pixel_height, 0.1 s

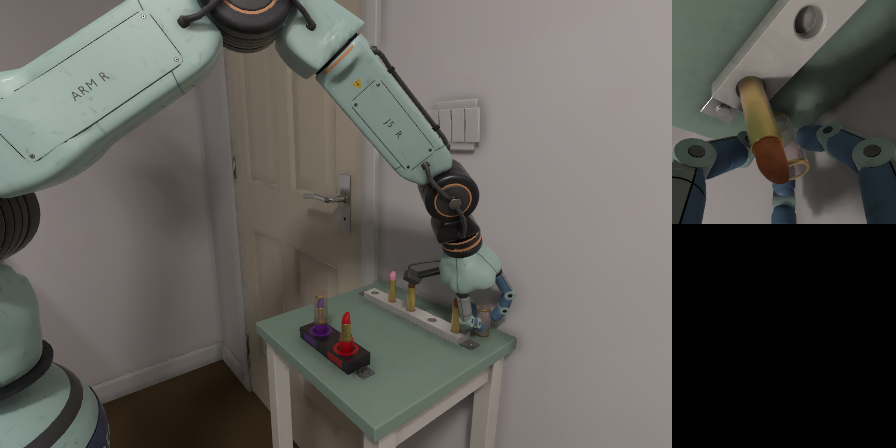R 245 308 583, 36 90 23, 57 -41 72, 22, tips 0 -17 147, 17 10 146, -17 10 147. Camera 344, 0 24 97, 100 1 0

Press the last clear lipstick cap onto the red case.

R481313040500500500483t500507496i490495495m510494495
